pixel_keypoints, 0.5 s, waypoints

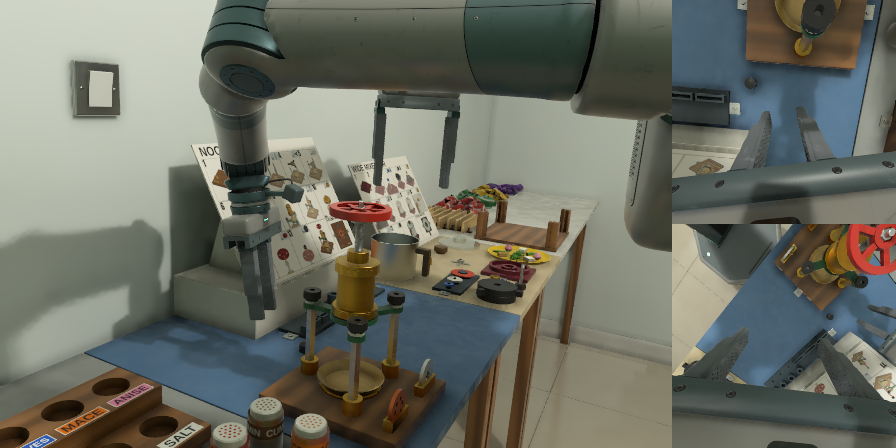R 128 -76 946, -6 98 21, -99 -3 -10, 104. L -124 142 942, 9 98 18, -29 20 -94, 38. Base. Camera 449, 5 -97 -22

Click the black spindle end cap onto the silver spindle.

R605334614630431611567427612 L455550551463656551470638550 B499500500
